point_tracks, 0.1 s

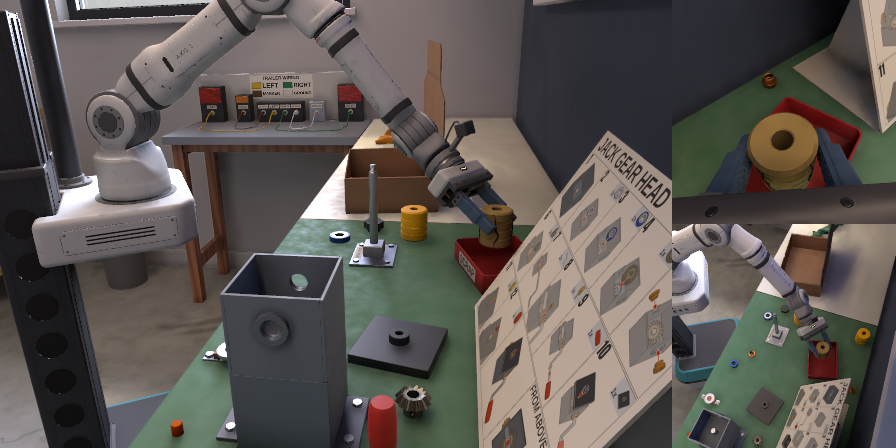R 275 -4 940, 57 72 -39, -74 25 -63, 53. Camera 421, -4 -94 -34
0: (450.7, 172.2, 0.987)
1: (508.7, 215.3, 0.963)
2: (484.7, 226.0, 0.917)

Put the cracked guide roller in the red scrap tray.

0: (453.4, 188.3, 0.987)
1: (510.7, 231.6, 0.962)
2: (491.3, 241.8, 0.921)
